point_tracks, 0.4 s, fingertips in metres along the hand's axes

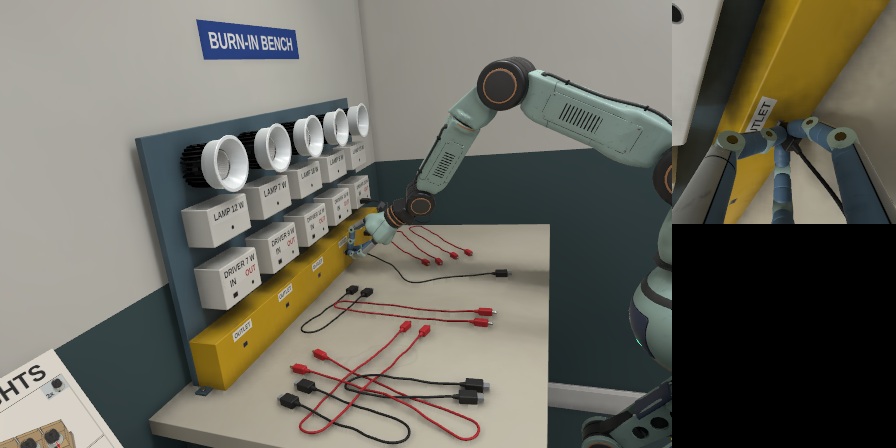R 45 69 1369, -67 54 50, 61 79 -3, 9, tips 0 -6 143, 14 5 145, -15 6 144. Base. Camera 1298, -13 -95 -27
0: (382.1, 224.7, 1.309)
1: (348.0, 243.7, 1.370)
2: (354.3, 251.8, 1.369)
3 thumb: (0.000, -0.006, 0.143)
4 index: (0.014, 0.005, 0.145)
5 middle: (-0.015, 0.006, 0.144)
base: (0.000, 0.000, 0.000)

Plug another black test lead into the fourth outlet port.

0: (377.5, 225.4, 1.314)
1: (343.6, 244.2, 1.375)
2: (349.9, 252.4, 1.374)
3 thumb: (0.000, 0.002, 0.138)
4 index: (-0.017, -0.005, 0.123)
5 middle: (0.014, -0.004, 0.124)
